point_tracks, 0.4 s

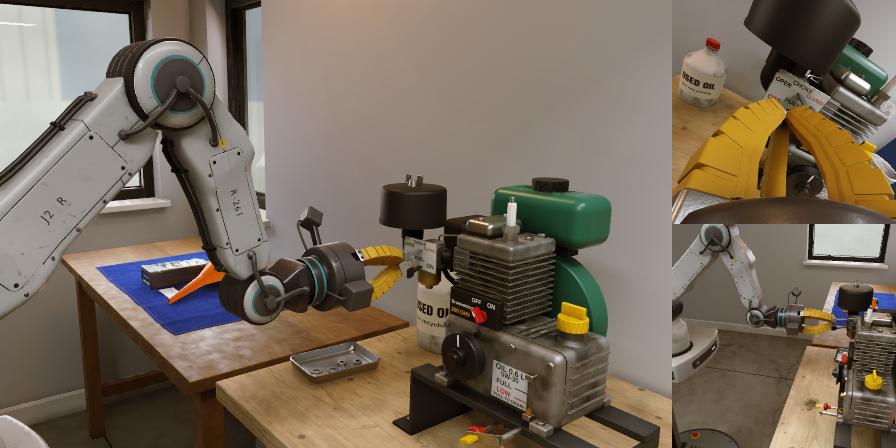R 87 56 878, 78 -12 62, 45 -58 -68, 1. Camera 1346, 0 -98 -20
0: (330.7, 275.1, 0.804)
1: (390.8, 264.7, 0.885)
2: (398.0, 257.1, 0.871)

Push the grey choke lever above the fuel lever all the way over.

0: (337.4, 275.4, 0.799)
1: (398.2, 265.2, 0.879)
2: (405.7, 257.5, 0.865)
